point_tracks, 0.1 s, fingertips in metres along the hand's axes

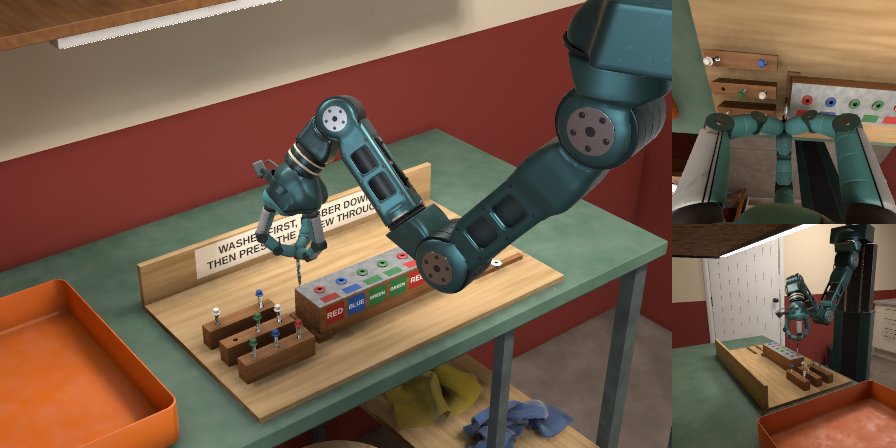R -61 50 1600, 0 87 49, 98 -10 16, 4, tips 0 -10 136, 9 5 137, -9 5 137. Base. Camera 987, -1 -87 -49
0: (294.6, 187.5, 1.542)
1: (289.0, 255.4, 1.598)
2: (303.8, 253.9, 1.602)
3 thumb: (0.000, -0.010, 0.136)
4 index: (0.009, 0.005, 0.137)
5 middle: (-0.009, 0.005, 0.137)
base: (0.000, 0.000, 0.000)

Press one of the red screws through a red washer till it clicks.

0: (310.8, 184.4, 1.560)
1: (306.3, 251.5, 1.618)
2: (318.6, 250.3, 1.621)
3 thumb: (0.000, -0.001, 0.130)
4 index: (-0.003, -0.002, 0.127)
5 middle: (0.003, -0.002, 0.127)
